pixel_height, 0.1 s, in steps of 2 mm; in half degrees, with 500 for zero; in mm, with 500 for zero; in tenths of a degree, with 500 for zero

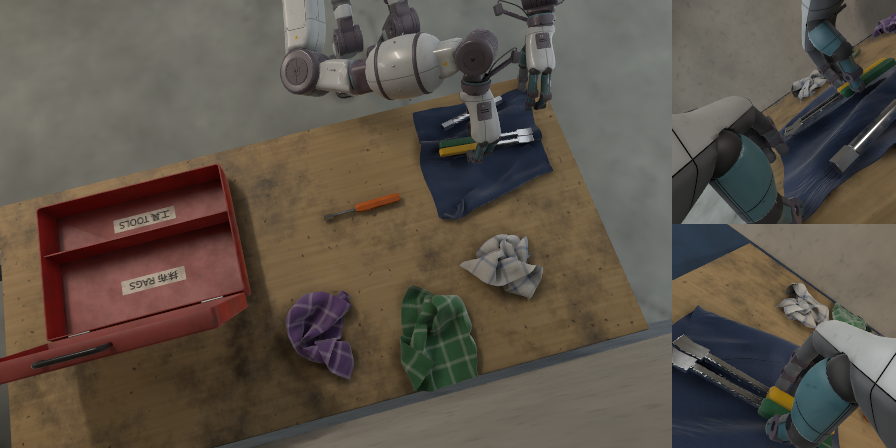R 310 1165 567, -2 100 0, 17 0 -98, 34, tips 21 24 154, 28 78 155, 5 78 155. L 463 1183 715, 4 91 -41, -8 42 91, 60, tips 22 -17 152, 30 -98 155, 6 -98 154. Base. Camera 2020, -3 96 29, 100 4 0

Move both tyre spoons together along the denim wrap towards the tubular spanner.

R473143422500501500485t503536490i500477491m501487495 L526094419500500500502t500502500i500500500 B500500500
